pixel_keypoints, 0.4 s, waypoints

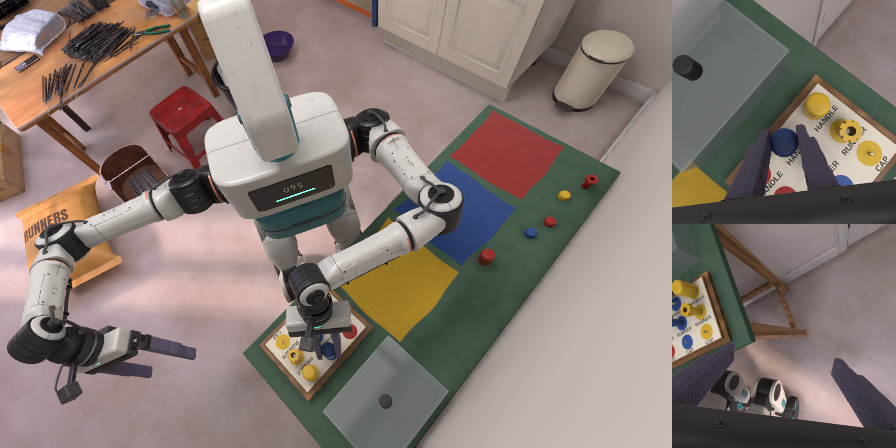R -380 313 775, 48 46 75, -86 42 30, 128. L -17 298 800, 13 73 67, -99 12 6, 33. Base. Camera 1702, -10 -45 -89

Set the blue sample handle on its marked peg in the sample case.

R281691500 L484649508483690507502688507 B500500500
